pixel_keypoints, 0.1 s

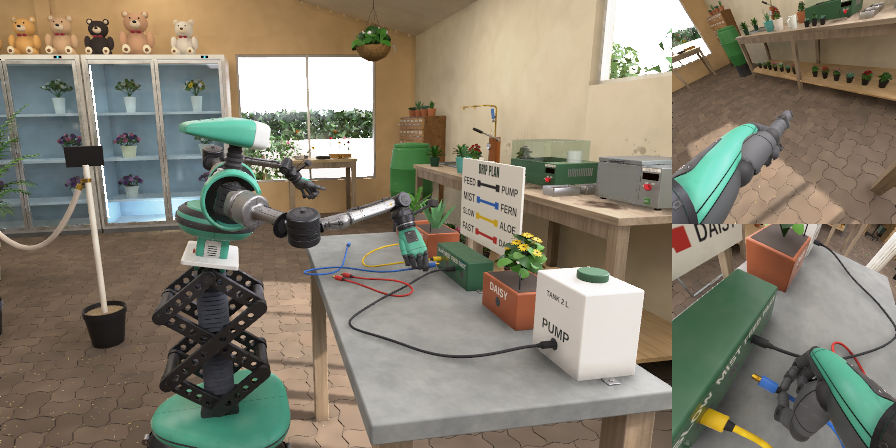R 272 141 1457, 26 84 47, 12 46 -88, 0, tips 16 36 108, 19 51 109, 6 45 62, -10 44 55, -22 42 51. L -103 -106 2216, 36 93 5, -38 20 -90, 0, tips 65 -96 80, 22 -56 84, 5 -57 88, -12 -53 84, -29 -50 73. Base. Camera 1324, -2 -98 -21

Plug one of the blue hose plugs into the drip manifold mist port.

R584518503589561506592570500t503515492i503487491m500500500r500500500l500500500 L468430500t500500500i500499500m500500500r500500500l500501500 B500500500
